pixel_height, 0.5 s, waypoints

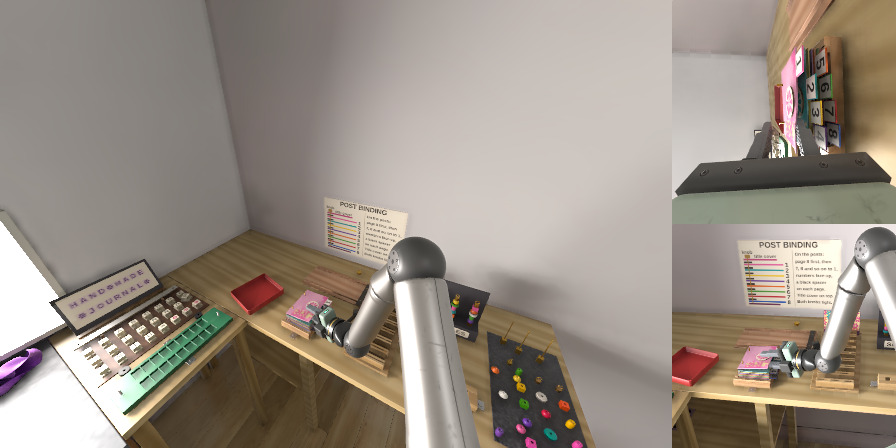R -88 651 572, -67 26 70, 25 96 -11, 34. Base. Camera 736, 0 46 89, 100 0 0

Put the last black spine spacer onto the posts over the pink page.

R311312085490502497500 B500500500
